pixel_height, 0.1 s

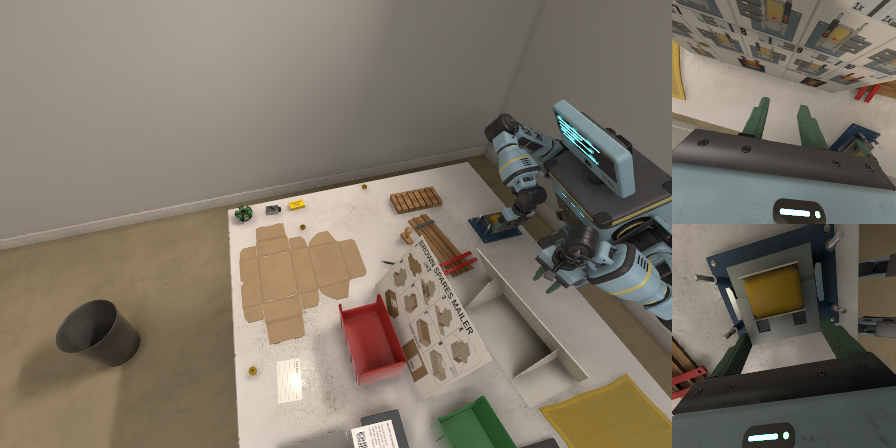R 680 1042 873, -3 99 15, 97 -1 24, 96. L 614 886 509, 0 100 1, -42 -1 91, 40. Base. Camera 1107, -2 75 66, 100 3 0

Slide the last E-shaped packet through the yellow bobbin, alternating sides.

R503223067500499500486 L543282221 B500500500
